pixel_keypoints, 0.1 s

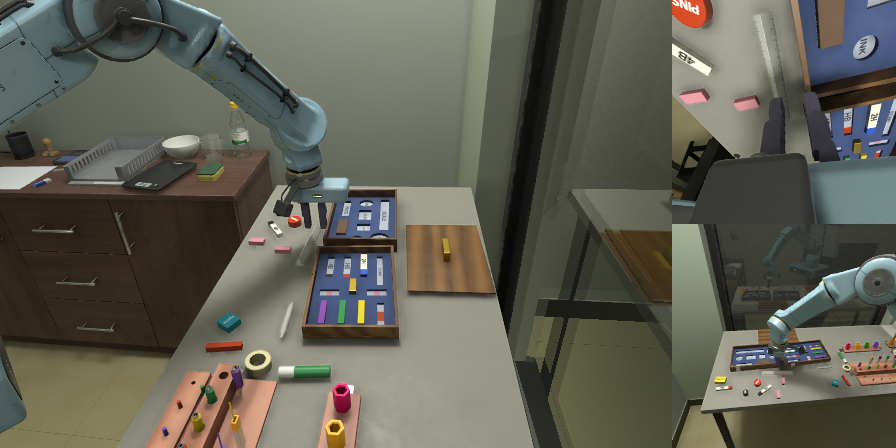R -48 -5 869, 8 83 55, 98 2 -18, 18. Camera 486, -6 -86 -50

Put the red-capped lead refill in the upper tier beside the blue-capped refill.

R462398550461476549479477549
